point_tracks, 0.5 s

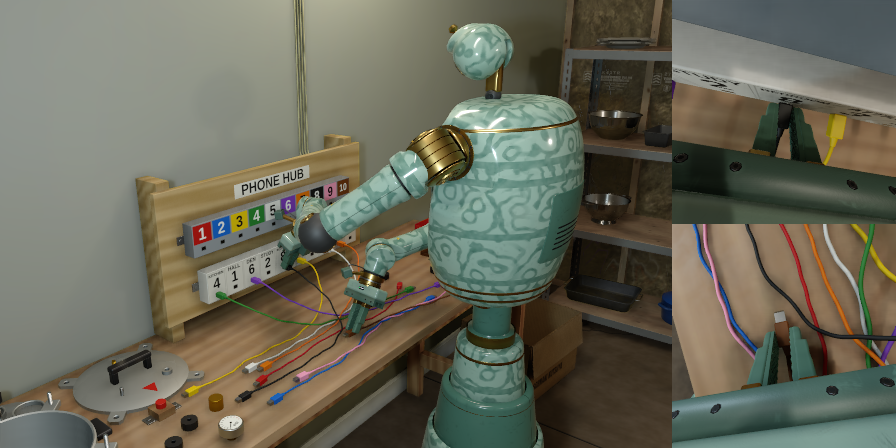R 47 279 1678, -35 93 -6, -68 -21 70, 14. L -142 115 1824, -37 72 59, 65 -26 72, 14. Base. Camera 818, -2 -95 -32
0: (367.8, 284.4, 1.686)
1: (356.7, 328.3, 1.666)
2: (347.9, 324.1, 1.691)
10: (300.3, 233.2, 1.753)
11: (290.7, 260.5, 1.836)
12: (282.6, 264.0, 1.812)
base: (0.000, 0.000, 0.000)

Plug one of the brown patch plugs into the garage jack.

0: (368.0, 284.5, 1.687)
1: (358.6, 329.1, 1.663)
2: (346.6, 323.5, 1.695)
10: (300.3, 232.9, 1.752)
11: (292.4, 259.9, 1.839)
12: (281.3, 264.6, 1.806)
